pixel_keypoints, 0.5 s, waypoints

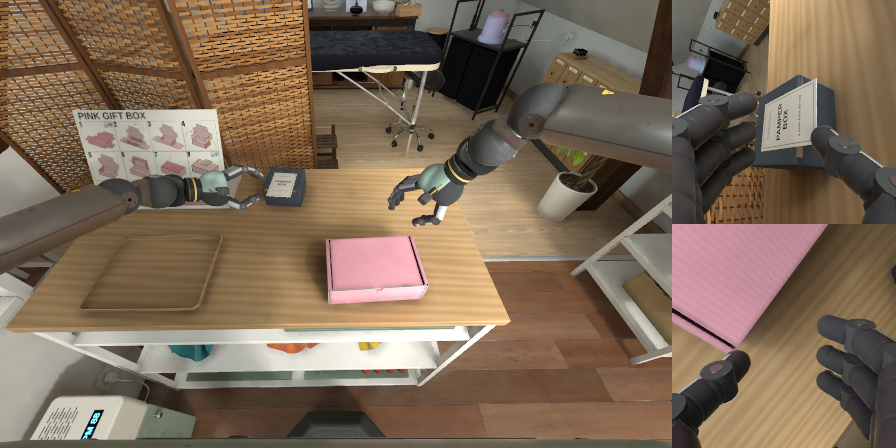R 172 -33 635, -42 45 79, -68 -73 6, 48, tips 0 -34 145, 23 32 147, 0 31 147, -23 31 146. L -227 -106 747, 76 -14 64, -5 96 27, 39, tips 0 29 145, 23 -27 147, 0 -28 147, -23 -28 147. Base. Head 0 49. Camera 1490, 0 -66 -75

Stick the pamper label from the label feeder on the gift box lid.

R607435500581496500560461500t500500500i500500500m500500500r500501500 L384458545426470542426436539t500501500i500500500m500500500r500500500 B500500500 E500500
